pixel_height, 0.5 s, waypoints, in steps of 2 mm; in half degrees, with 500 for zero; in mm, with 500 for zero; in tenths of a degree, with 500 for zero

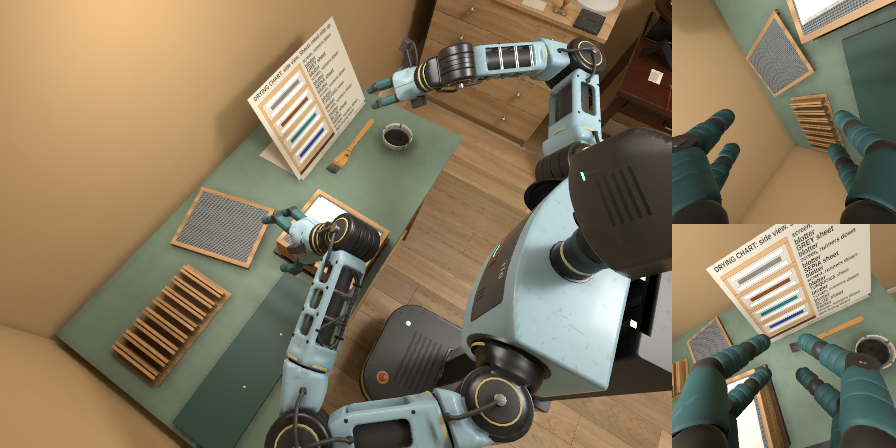R 134 683 697, -56 74 36, 76 29 58, 24, tips 18 -20 131, 19 20 131, -19 19 131, -19 -20 132. L -81 729 329, -59 74 31, 34 58 -74, 89, tips 19 53 131, 19 -53 131, -19 -53 131, -19 53 131. Base. Camera 1853, 3 89 45, 100 -4 0

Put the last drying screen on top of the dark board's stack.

R380095586500500500501t500500500i500500500m500500500r500500500 L283241562500500500501t500500500i500500500m500499500r500500500 B555478527
